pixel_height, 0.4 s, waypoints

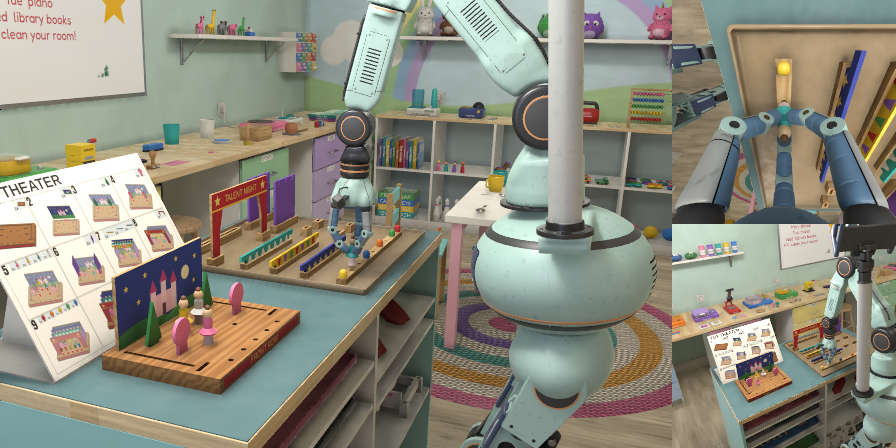R 43 407 1395, 0 100 0, -63 0 78, 10, tips 0 -12 147, 11 6 147, -12 7 146. Base. Camera 476, 1 25 97, 100 -2 0

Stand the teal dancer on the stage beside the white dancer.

R342227118500500500490t500507497i490495495m508495495 B500500500
